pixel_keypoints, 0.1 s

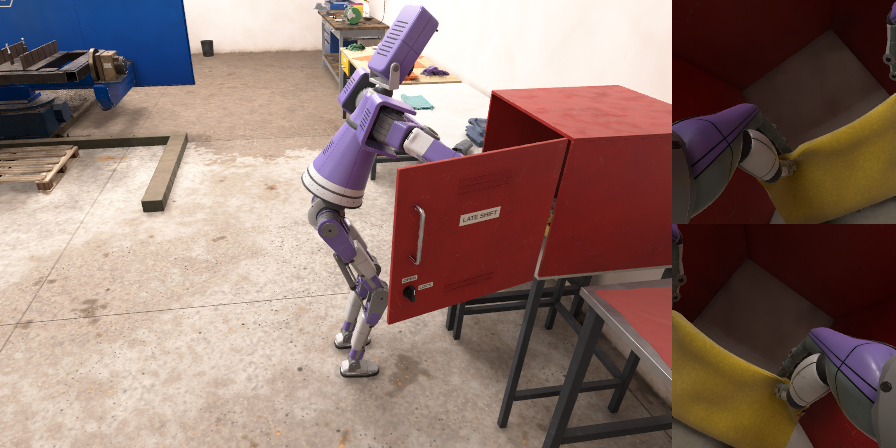R 791 -28 1764, 77 46 44, 61 -73 -32, 4, tips 15 40 122, 20 60 126, 4 59 125, -13 54 122. L 762 -127 1931, 79 49 37, -60 73 32, 5, tips 16 -38 124, 21 -59 126, 4 -58 126, -13 -52 122. Base. Camera 1742, 0 -87 -50

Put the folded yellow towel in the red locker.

R690468501707494502710490504t502514494i499486495m500495498r500501500 L664431502681458502684455504t500490497i500508497m500504498r500500500 B500500500
